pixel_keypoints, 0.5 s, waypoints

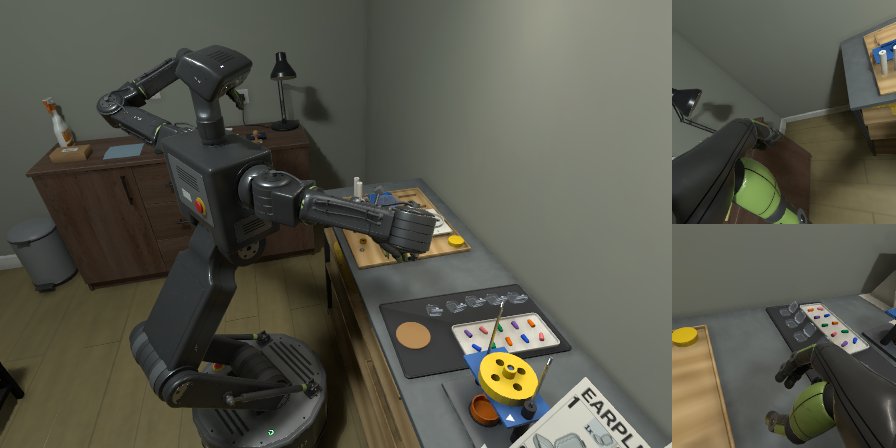R 203 87 1168, 28 55 79, 84 26 -48, 36, tips 15 22 124, 24 72 126, 7 72 126, -10 40 66, -22 39 59. L -416 -438 1477, 3 84 55, -73 39 -56, 96, tips 15 12 123, 21 -106 124, 4 -106 125, -13 -107 122, -28 -104 102. Base. Camera 815, -3 -84 -55

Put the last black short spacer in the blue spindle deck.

R533460621525492605539492626t500500500i500500500m500500500r500500500l500500499 L386281501 B500500500
